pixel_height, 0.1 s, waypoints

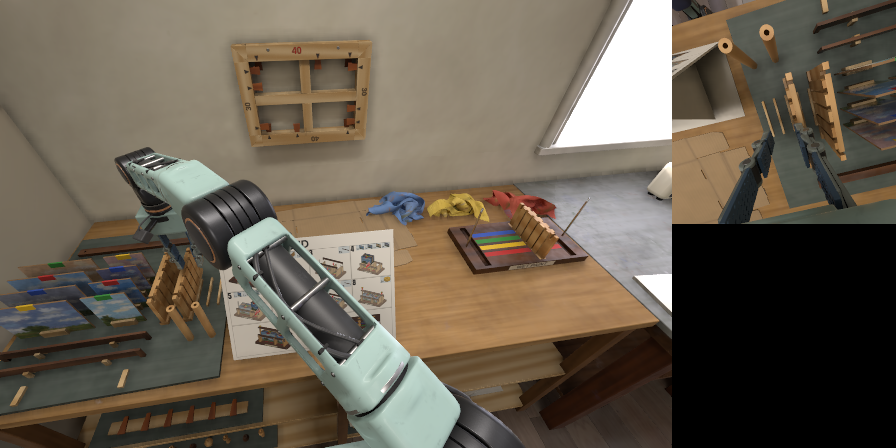R -391 583 509, 0 100 0, -99 0 -16, 36. Base. Camera 745, 0 67 75, 100 0 0

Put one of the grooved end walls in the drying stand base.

R174269161500502500500 B500500500
